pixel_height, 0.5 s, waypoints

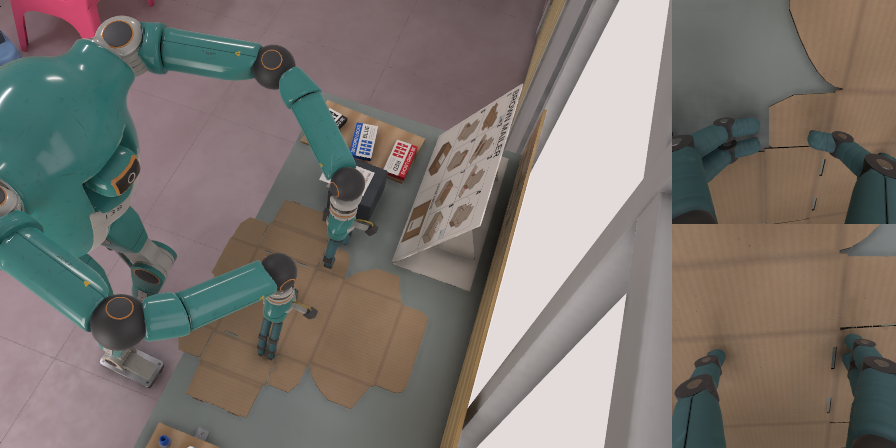R -43 1341 586, 1 100 0, -36 0 -93, 126, tips 0 -75 145, 12 74 147, -12 74 147. L 78 1347 773, -5 99 -13, -35 -13 -93, 46, tips 0 32 129, 12 -31 131, -12 -31 131. Base. Camera 1358, 5 84 53, 100 -6 0

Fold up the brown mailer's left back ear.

R279325000500500500500t500500500i500500500m500499500 L335251010500500500501t500500501i500499500m500500500
